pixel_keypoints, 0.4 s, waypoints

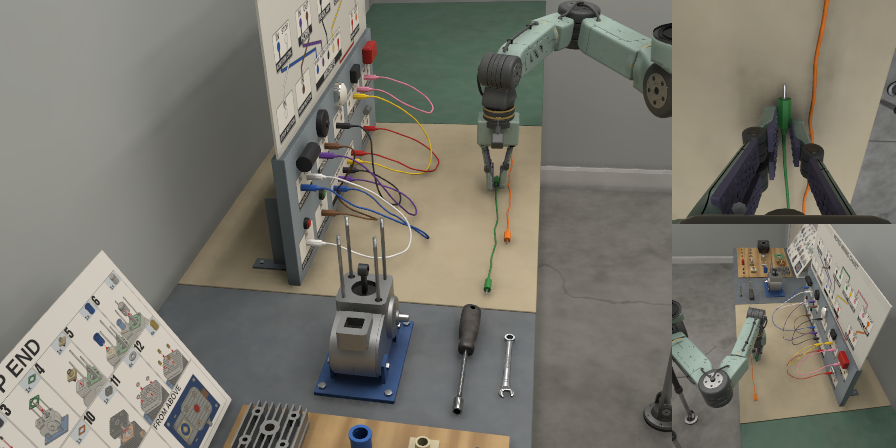R 347 -96 1642, 8 85 52, 98 4 -22, 11. Base. Camera 812, -8 -85 -52

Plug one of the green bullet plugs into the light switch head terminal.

R655316479649392483657391487
